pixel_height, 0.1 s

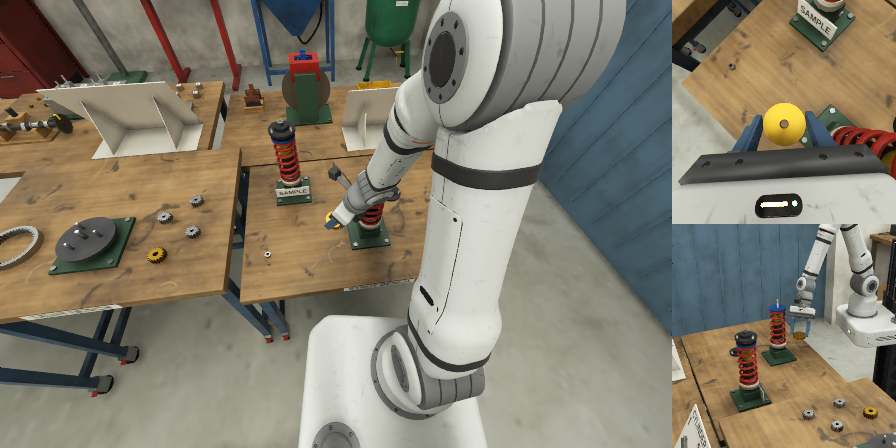R -2 601 449, -40 88 26, 55 0 83, 60. Camera 784, 0 82 58, 100 0 0

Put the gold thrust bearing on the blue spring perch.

R339203237500507500484
